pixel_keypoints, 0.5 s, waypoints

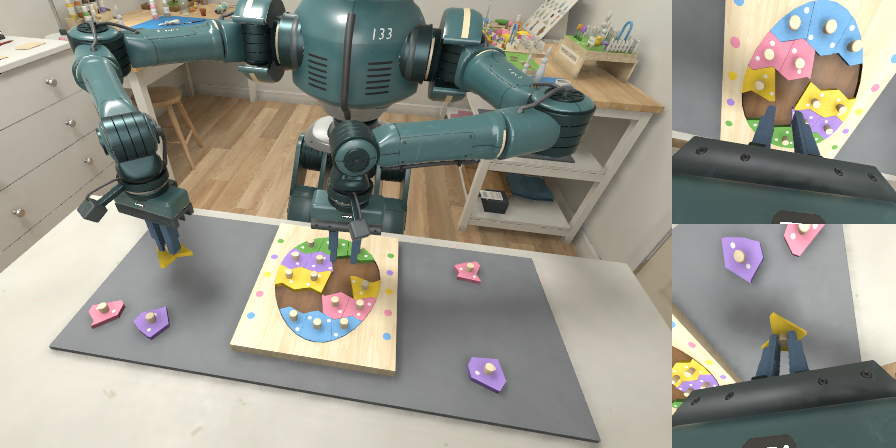R -297 37 626, -5 76 65, -94 -25 22, 12. L 14 54 620, -5 76 65, -99 -10 4, 24. Base. Camera 529, 4 -76 -65

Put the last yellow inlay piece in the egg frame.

R441466475449554475442544482 L600456531572531535597541520 B500500500
